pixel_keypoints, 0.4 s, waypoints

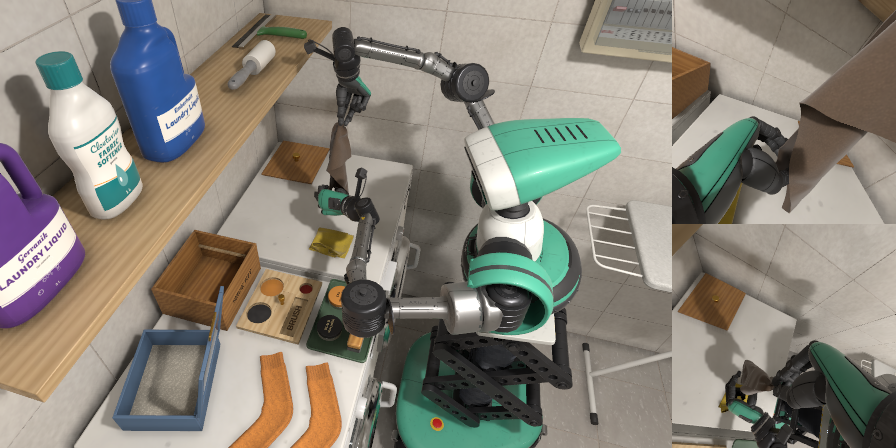R 20 -284 1226, -18 88 44, 49 -31 82, 0, tips 15 37 126, 24 49 125, 6 48 126, -10 43 56, -22 42 51. L -15 -105 1396, 2 -29 96, 100 2 -2, 17, tips 15 -30 124, 24 -61 125, 6 -61 125, -10 -40 66, -21 -39 60. Base. Camera 1043, 0 -71 -70

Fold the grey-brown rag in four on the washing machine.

Rt501517494i498494498m499492496r500500500l500500500 L493462500498448500490448500t500495500i500509500m500508500r500500500l500500499 B500500500
